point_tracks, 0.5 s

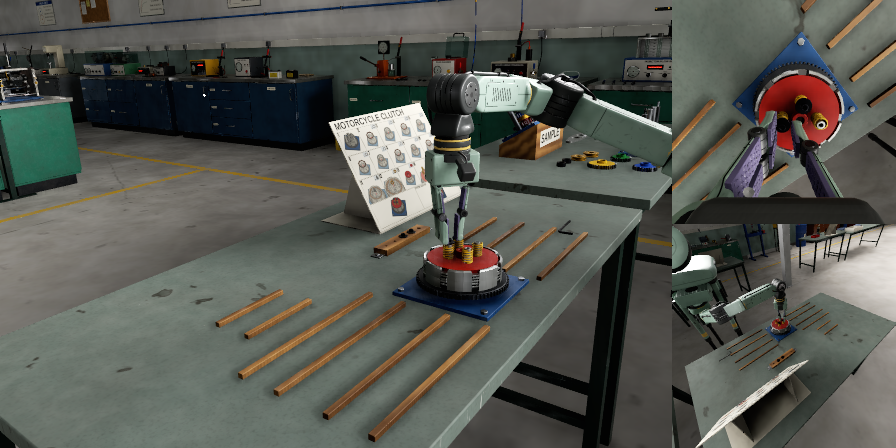R 209 12 1047, 4 95 31, 99 -9 13, 18. Base. Camera 468, -4 -95 -31
0: (450.6, 165.6, 1.010)
1: (439.3, 230.7, 1.045)
2: (459.2, 228.9, 1.049)
base: (0.000, 0.000, 0.000)

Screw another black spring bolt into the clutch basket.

0: (449.2, 165.3, 1.010)
1: (447.3, 232.8, 1.031)
2: (448.3, 226.0, 1.066)
